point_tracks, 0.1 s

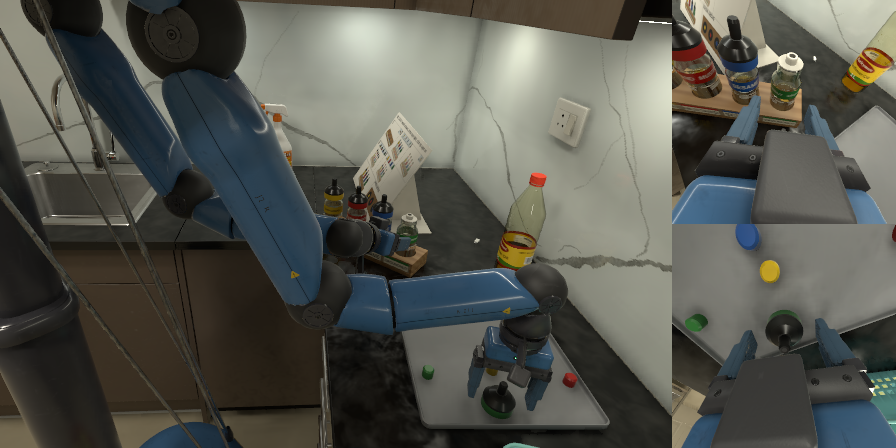R 283 290 705, -5 87 48, 97 15 -18, 85. L 135 34 989, 54 3 84, 79 32 -52, 64. Base. Camera 616, 5 -88 -48
0: (518.5, 340.4, 0.647)
1: (468.4, 385.1, 0.715)
2: (532.4, 399.0, 0.696)
10: (367.8, 237.0, 0.888)
11: (406.6, 243.2, 0.967)
12: (376.3, 231.2, 1.011)
base: (0.000, 0.000, 0.000)

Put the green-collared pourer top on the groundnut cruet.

0: (516.4, 346.2, 0.653)
1: (467.0, 389.9, 0.721)
2: (530.5, 403.8, 0.702)
10: (367.7, 237.0, 0.888)
11: (406.6, 243.1, 0.967)
12: (376.3, 231.2, 1.011)
